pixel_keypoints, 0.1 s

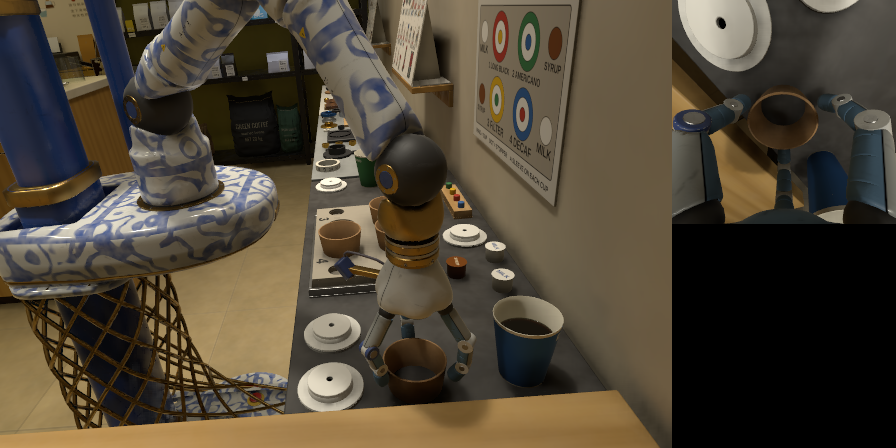R 99 170 582, 9 90 43, 86 -29 43, 84, tips 0 -50 147, 44 25 147, -44 25 147. Base. Camera 453, -9 -90 -43

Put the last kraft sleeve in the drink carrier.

R575579500547723503606676497t500505500i496497500m504497500 B500500500
